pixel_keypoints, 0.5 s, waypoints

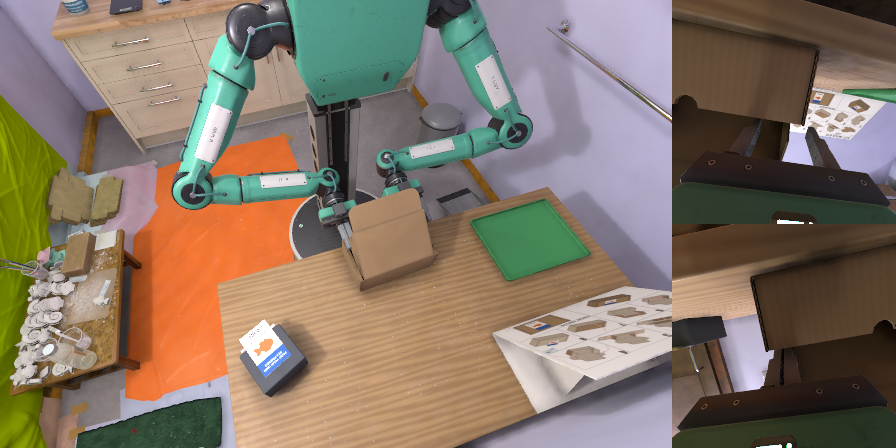R 41 57 914, 34 87 -35, 94 -31 15, 2. L 233 -7 946, 35 87 -35, 94 -31 16, 66. Base. Camera 896, -3 -54 -84

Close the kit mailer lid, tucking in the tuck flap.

R499474500512531501516528500 L584414480605469494575475526 B500500500
